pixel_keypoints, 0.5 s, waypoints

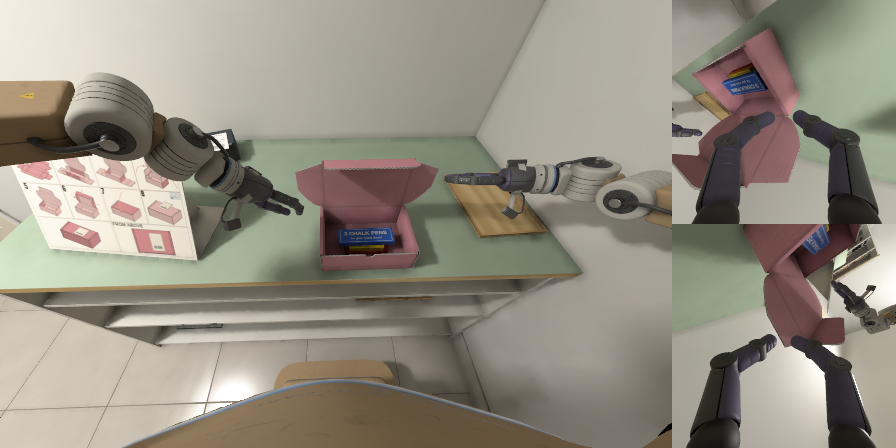R 272 -107 526, -91 -9 40, -40 27 -87, 16, tips 0 -17 146, 0 16 147. L -102 -30 508, 52 32 79, -83 -1 55, 20, tips 0 19 146, 0 -18 147. Base. Head -2 51. Camera 524, 0 -63 -78

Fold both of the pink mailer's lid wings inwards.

R671429522611426529610437532t500500500i500500500 L390435585442448532448456529t500498500i500502500 B500500500
